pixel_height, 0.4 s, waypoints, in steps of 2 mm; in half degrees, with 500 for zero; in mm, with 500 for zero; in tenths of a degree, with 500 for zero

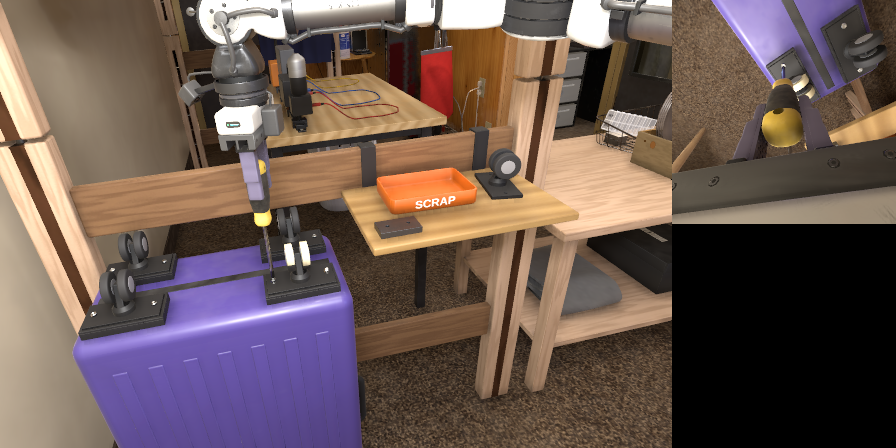R -128 247 576, 1 100 0, 13 0 99, 31. Base. Camera 1101, -3 48 87, 100 7 0

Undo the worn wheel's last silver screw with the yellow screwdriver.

R256185427501613500492 B500500500
